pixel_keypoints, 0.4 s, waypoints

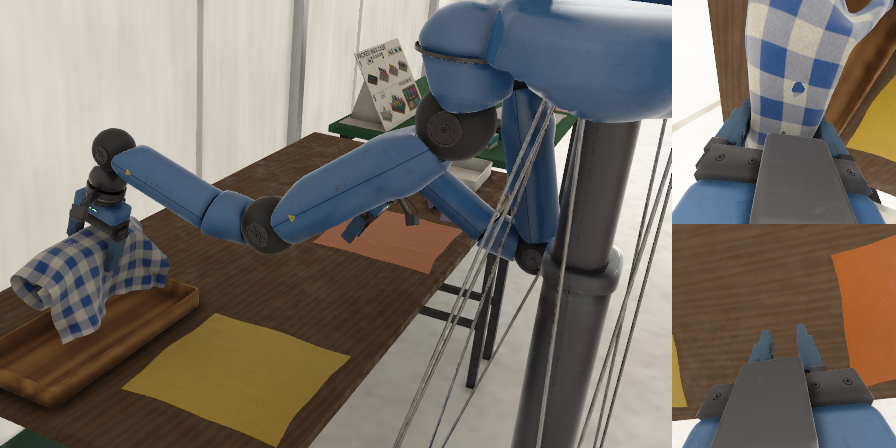R 38 19 1778, -51 68 53, 44 -33 84, 36. L -456 54 1502, -31 82 48, 85 47 -24, 81. Base. Camera 1632, 7 -92 -40

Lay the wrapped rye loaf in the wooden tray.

R545455500 L269461500278558500238522499 B504509500
